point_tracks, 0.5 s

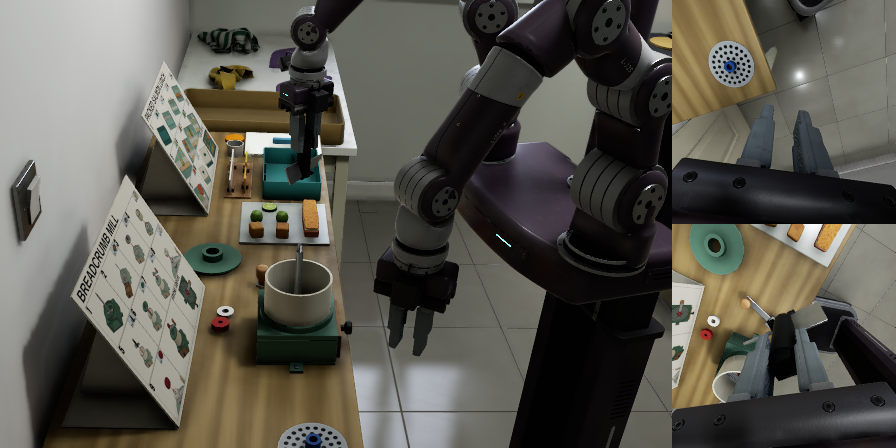R -61 -156 1462, -6 86 50, 76 -29 59, 25. L 96 154 1011, -6 87 49, 90 26 -35, 23. Base. Camera 869, 7 -87 -48
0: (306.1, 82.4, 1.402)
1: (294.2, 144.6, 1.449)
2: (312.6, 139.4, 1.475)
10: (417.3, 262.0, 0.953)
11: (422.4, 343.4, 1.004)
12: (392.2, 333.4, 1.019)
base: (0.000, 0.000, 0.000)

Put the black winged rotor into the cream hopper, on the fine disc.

0: (305.6, 103.0, 1.293)
1: (297.5, 170.4, 1.338)
2: (307.3, 163.5, 1.365)
10: (417.6, 262.2, 0.953)
11: (422.6, 343.5, 1.004)
12: (392.4, 333.5, 1.019)
